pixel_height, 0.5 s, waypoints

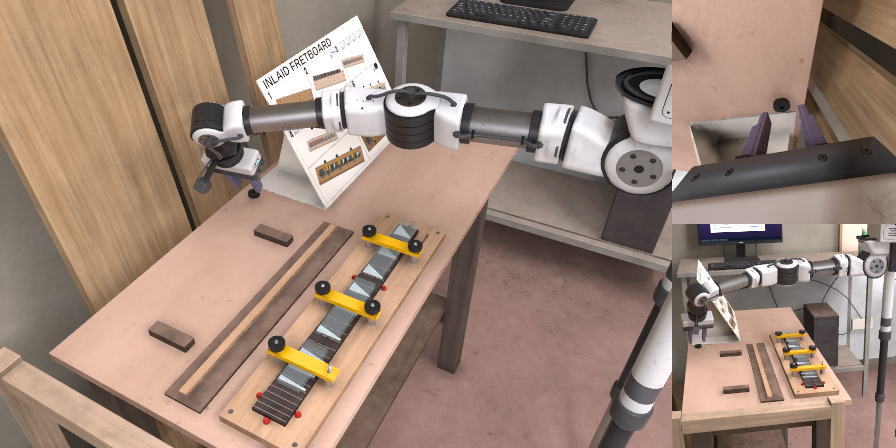R -203 708 1043, 15 88 44, -94 -1 34, 39. Base. Camera 753, -1 62 79, 100 2 0

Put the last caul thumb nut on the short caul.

R252190018500499500500 B500500500
